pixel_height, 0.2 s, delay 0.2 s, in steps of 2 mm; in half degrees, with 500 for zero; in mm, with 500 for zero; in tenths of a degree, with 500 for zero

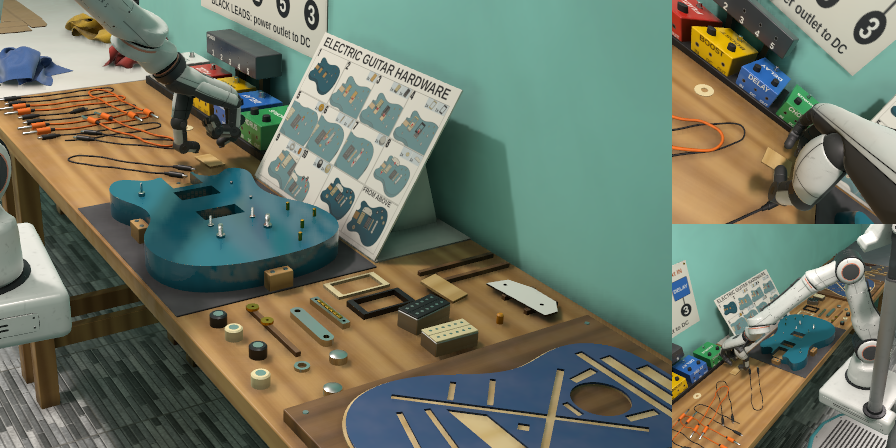R -232 697 1911, 3 100 2, 83 -3 55, 20, tips 24 37 155, 24 96 156, 8 62 105, -14 57 94, -30 55 85. Base. Camera 1520, 1 41 91, 100 -2 0

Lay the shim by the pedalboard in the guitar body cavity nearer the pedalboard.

R207152409500500500499t500500500i500500500m500500500r500500501l500500500 B500500500
